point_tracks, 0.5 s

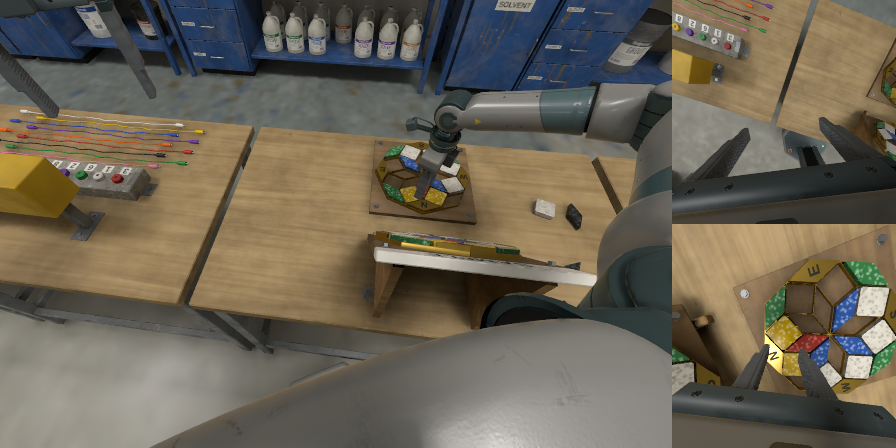R 257 -105 847, 0 54 84, 59 -68 44, 53. L -358 -193 440, 0 54 84, 94 -29 19, 128. Base. Head -20 57. Camera 735, 0 -54 -84
0: (435.1, 157.2, 0.746)
1: (417.2, 195.1, 0.831)
2: (428.5, 179.4, 0.863)
10: (29.2, 2.4, 0.339)
11: (150.8, 86.2, 0.454)
12: (44.2, 106.3, 0.426)
base: (0.000, 0.000, 0.000)
head: (-0.349, 0.994)

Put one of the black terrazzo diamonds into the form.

0: (495.3, 176.1, 0.710)
1: (468.5, 213.0, 0.796)
2: (481.5, 197.7, 0.825)
10: (29.6, 2.3, 0.339)
11: (151.1, 86.2, 0.453)
12: (44.4, 106.1, 0.426)
head: (-0.348, 0.993)
